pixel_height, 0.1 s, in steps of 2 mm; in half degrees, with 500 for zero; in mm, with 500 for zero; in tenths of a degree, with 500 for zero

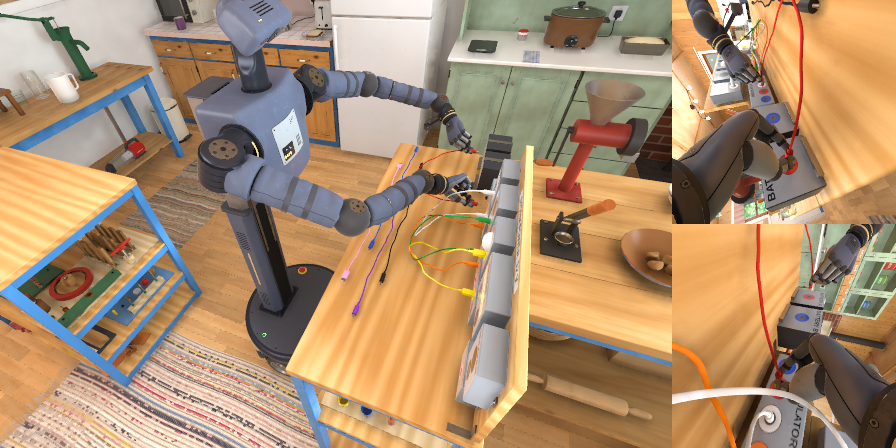R 392 774 859, 75 58 -32, 38 0 92, 2, tips 14 35 124, 16 58 126, 7 45 64, -10 43 56, -22 42 51. L 472 772 1161, 76 58 -31, 38 0 92, 2, tips 15 -33 124, 16 -57 125, 7 -45 64, -10 -43 57, -22 -42 51. Base. Camera 1691, -5 70 71, 100 7 0

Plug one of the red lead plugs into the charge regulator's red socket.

R470201459500499501498t501509498i501491498m500500500r500500500l501500500 L470149460500500500498t501492498i501508498m500500500r500500500l500500500 B500500500
